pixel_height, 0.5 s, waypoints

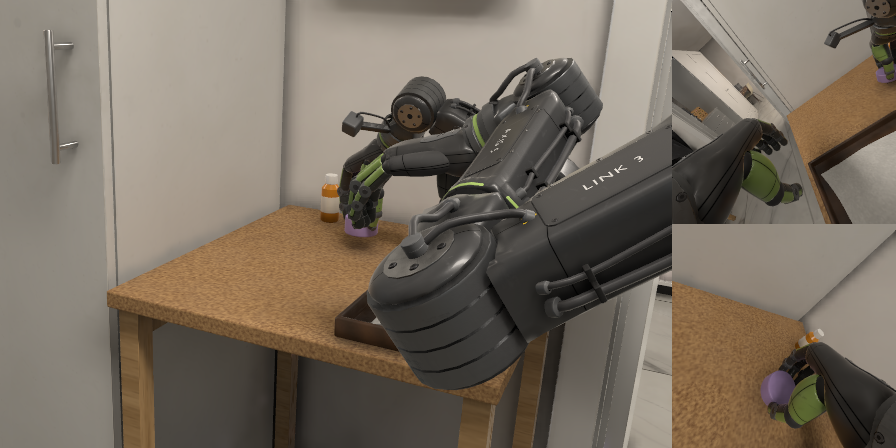R 57 333 1166, 0 100 1, -54 -1 84, 45, tips 15 17 124, 22 76 126, 3 77 126, -12 69 122, -28 71 110. L 82 238 796, -23 96 16, 87 28 -40, 60, tips 15 -9 125, 21 -85 126, 4 -84 125, -12 -84 122, -28 -87 109. Base. Camera 389, 1 29 96, 100 -5 0

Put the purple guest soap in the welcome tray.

R433212076499491500486t501521496i499488498m500491498r500500500l500500500 L399226151t500500500i500499500m500501500r500501500l500500500 B500500500
